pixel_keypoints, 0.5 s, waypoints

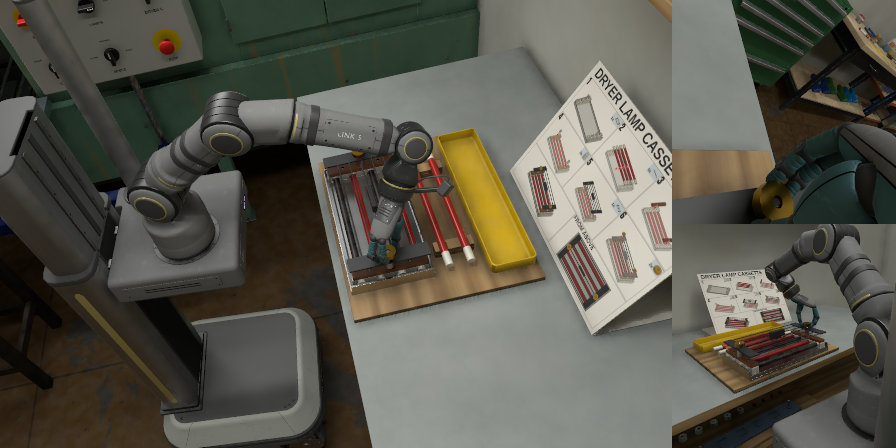R 100 51 1113, 13 61 78, -62 66 -42, 25, tips 13 21 105, 21 59 106, 5 59 106. Base. Camera 1009, -13 -62 -78

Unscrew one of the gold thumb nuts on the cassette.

R547478500550530499552546500t501516495i499490498m500491497 B500500500
